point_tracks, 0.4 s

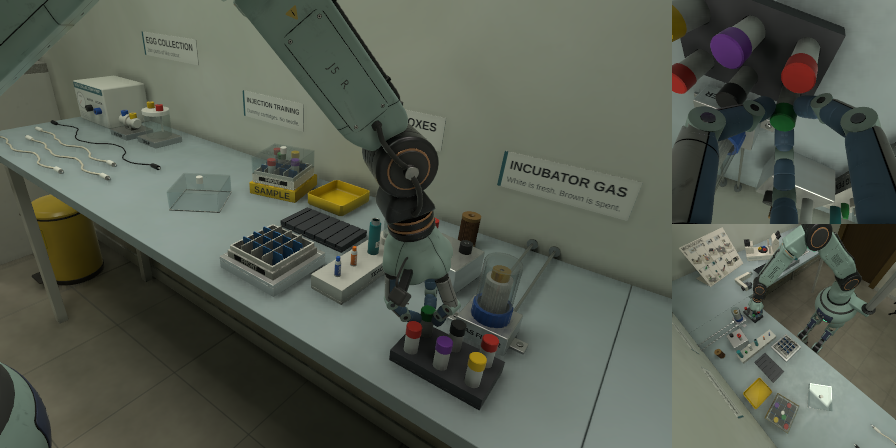R 134 128 641, 24 82 52, -61 -29 74, 18, tips 0 -17 147, 15 9 147, -14 9 147. Base. Camera 469, 4 -88 -47
0: (414.4, 245.7, 0.578)
1: (436.8, 316.6, 0.627)
2: (417.0, 305.1, 0.655)
3: (0.000, -0.017, 0.147)
4: (0.015, 0.009, 0.147)
5: (-0.014, 0.009, 0.147)
base: (0.000, 0.000, 0.000)

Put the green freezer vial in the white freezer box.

0: (417.8, 216.2, 0.558)
1: (436.4, 289.6, 0.613)
2: (424.0, 283.1, 0.630)
3: (0.000, -0.010, 0.144)
4: (0.007, 0.004, 0.143)
5: (-0.007, 0.005, 0.143)
